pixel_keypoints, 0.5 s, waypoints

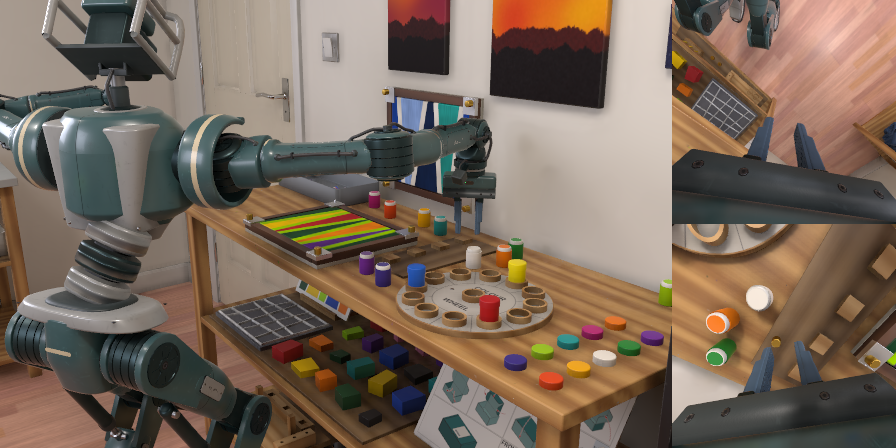R 288 8 1579, 2 96 29, -98 -5 20, 30. L -552 -126 1888, 2 96 29, -90 -11 42, 30. Base. Camera 541, -3 -96 -29

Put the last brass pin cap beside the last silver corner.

R638426498647507498624505498 L284359500 B500500500
